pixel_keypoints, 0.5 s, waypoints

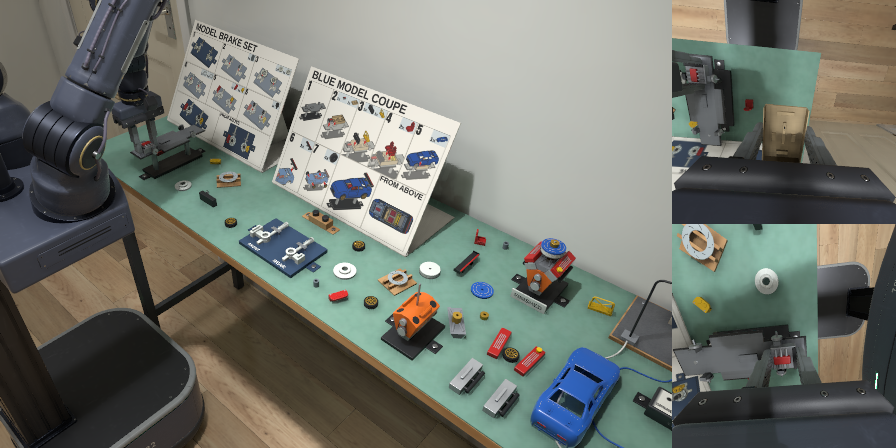R -475 -199 1417, 0 79 62, -69 45 -57, 33. L -556 -360 1494, -1 79 61, -74 -42 53, 56. Base. Camera 807, 1 -79 -62

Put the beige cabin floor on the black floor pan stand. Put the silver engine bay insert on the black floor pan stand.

R300314500323373503298388497 L279228500283290498296300502 B500500500
